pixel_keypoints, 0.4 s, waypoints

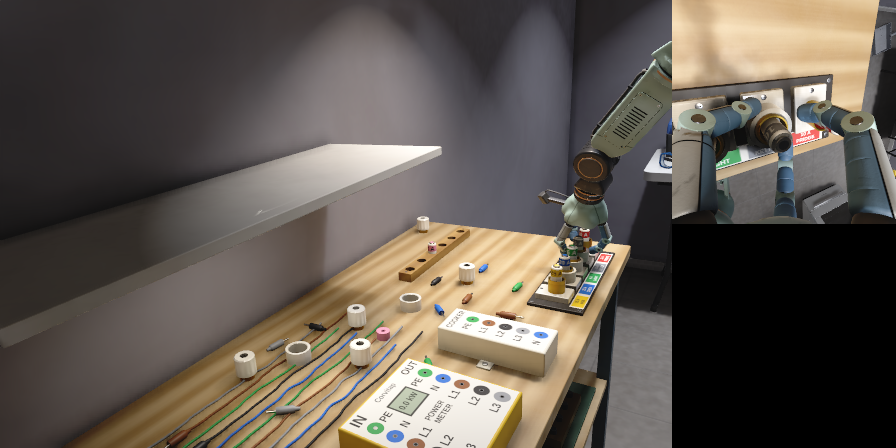R 569 48 1208, 15 72 67, 89 -40 23, 45, tips 0 -34 147, 20 12 144, -29 19 147. Base. Camera 514, -9 -95 -30

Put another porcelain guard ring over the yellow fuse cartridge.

R747458495724527493751506497t500494500i513507502m494502500 B500500500
